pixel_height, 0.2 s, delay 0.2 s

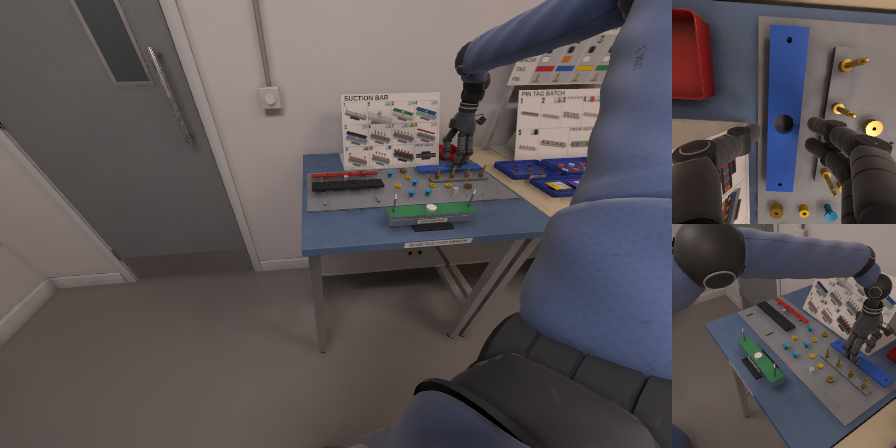R 466 373 880, 0 100 0, 10 0 -99, 58, tips 0 -41 176, 15 40 178, -15 40 178. Base. Camera 427, 0 63 78, 100 0 0

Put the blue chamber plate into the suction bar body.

R451160045500501499501t500500500i500500500m500500500
